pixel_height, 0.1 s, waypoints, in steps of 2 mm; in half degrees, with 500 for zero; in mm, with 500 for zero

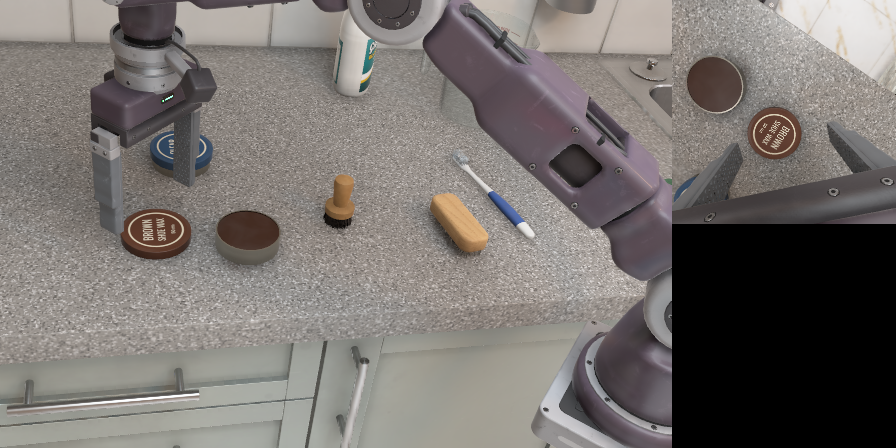R -129 545 716, 0 100 0, -53 0 -85, 102. Camera 1526, 8 61 79, 99 -13 0

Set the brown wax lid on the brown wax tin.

R148197488500500500500
